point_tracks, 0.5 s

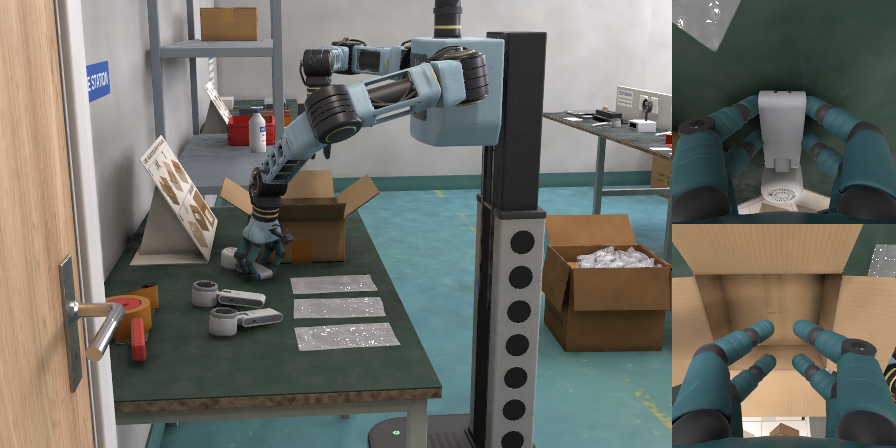R -41 -181 1998, 1 97 24, 9 24 -97, 15, tips 19 -16 131, 19 16 131, -19 16 131, -19 -16 131. L -182 106 1849, -15 91 39, -70 18 -69, 30, tips 19 22 130, 19 -25 131, -19 -25 131, -19 22 130. Base. Camera 1328, -1 -97 -25
0: (317.9, 103.1, 1.968)
1: (318.1, 150.1, 2.015)
2: (319.0, 152.3, 1.981)
3: (0.019, -0.016, 0.131)
4: (0.019, 0.016, 0.131)
5: (-0.019, 0.016, 0.131)
6: (-0.019, -0.016, 0.131)
10: (262.9, 221.8, 1.802)
11: (248.5, 271.0, 1.832)
12: (265.1, 266.1, 1.867)
13: (0.019, 0.022, 0.130)
14: (0.019, -0.025, 0.131)
15: (-0.019, -0.025, 0.131)
16: (-0.019, 0.022, 0.130)
base: (0.000, 0.000, 0.000)

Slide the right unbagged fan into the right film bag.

0: (318.0, 103.1, 1.968)
1: (318.1, 150.1, 2.015)
2: (319.0, 152.3, 1.980)
10: (265.9, 206.1, 1.731)
11: (252.7, 256.1, 1.769)
12: (264.9, 252.8, 1.793)
13: (0.019, -0.009, 0.114)
14: (0.019, 0.023, 0.100)
15: (-0.019, 0.023, 0.101)
16: (-0.019, -0.021, 0.102)
